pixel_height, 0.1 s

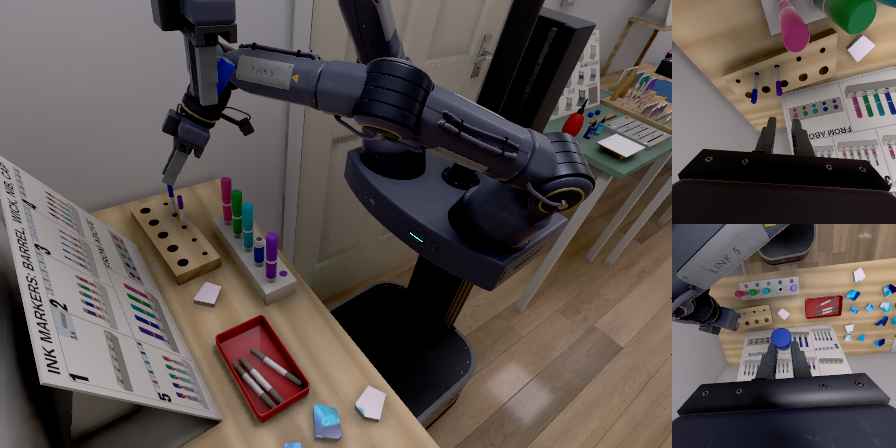R -141 231 507, 0 100 -1, 58 0 -82, 19. L -256 466 643, -43 87 -25, 29 -13 -95, 22. Base. Camera 631, 8 65 76, 99 -12 0

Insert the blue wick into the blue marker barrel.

R202089400500500500481 L165168152513493500500 B500500500
